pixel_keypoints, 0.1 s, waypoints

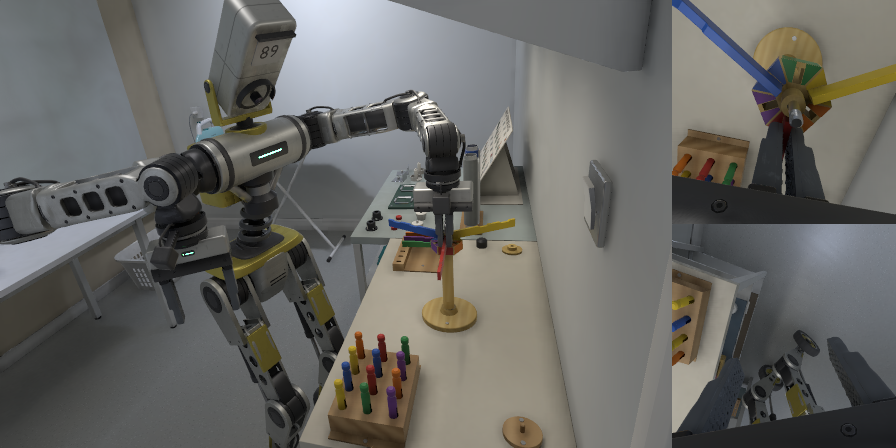R -200 130 666, 13 91 39, -96 22 -18, 74. L 225 33 884, 14 91 40, 94 0 -34, 5. Base. Camera 628, -13 -91 -40

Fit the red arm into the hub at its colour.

R351520499401612500341634500 L605442501612524502603523499 B500500500
